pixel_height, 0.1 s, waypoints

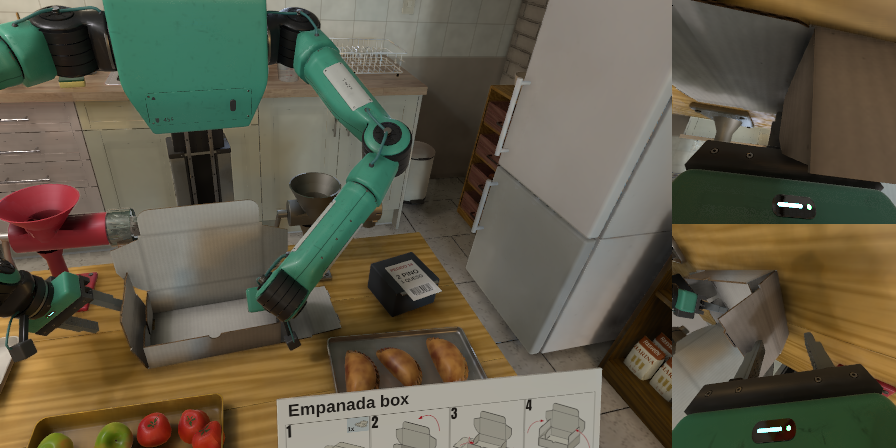R -390 627 561, 47 76 45, -75 61 -24, 59. L -102 694 697, -20 71 68, -96 0 -29, 2. Base. Camera 717, 4 57 82, 100 -7 0

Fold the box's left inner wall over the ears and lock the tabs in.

R124308090509492504491 L270301007499500499498 B500499500
